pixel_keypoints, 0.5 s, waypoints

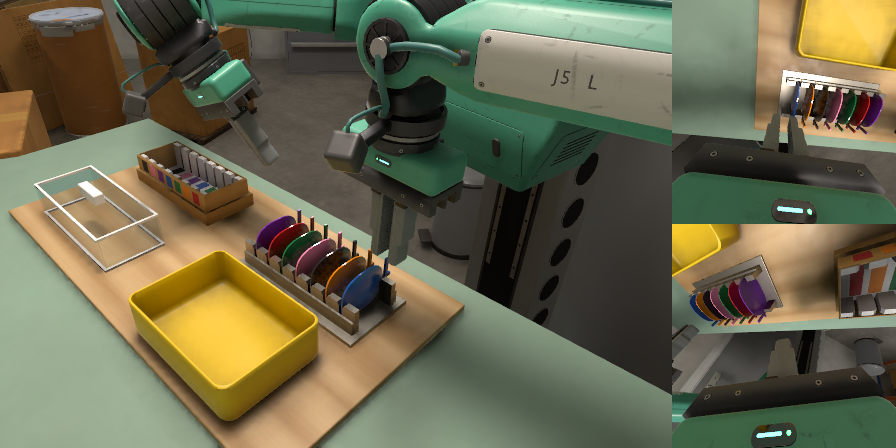R -91 -91 651, 52 73 44, -53 -13 84, 0. L 55 23 511, -4 82 57, -69 -43 58, 12. Camera 1267, 0 -83 -56

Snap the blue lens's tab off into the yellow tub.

R352363475432458455426460465 L571373581546510570570530575
